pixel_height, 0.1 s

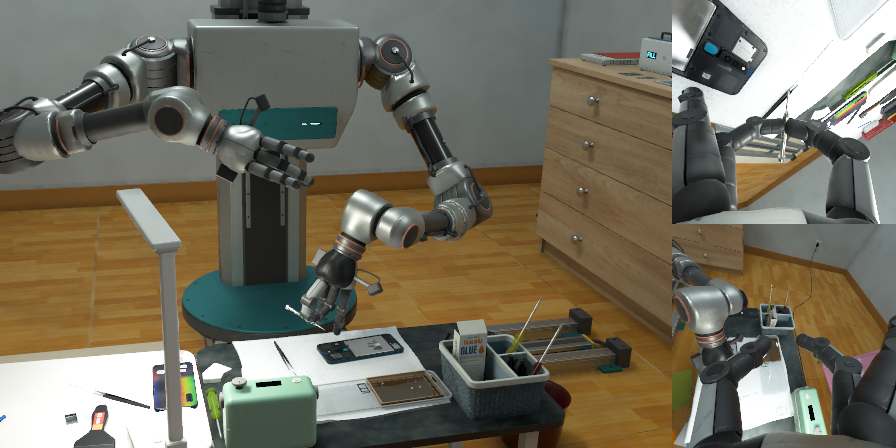R -48 362 1308, 90 43 -5, 11 -34 -93, 26, tips 0 -23 145, 23 103 129, 0 21 146, -23 103 129. L -37 670 1409, -45 86 -24, -40 -44 -80, 0, tips 0 10 129, 23 -88 141, 0 -7 131, -23 -88 141. Camera 748, 1 32 95, 100 -2 0

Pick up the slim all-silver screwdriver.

R306189360492496508501t500500500i500500501m500500500r500500501 L317316087497487513500t500484488i500499499m500524480r500499499
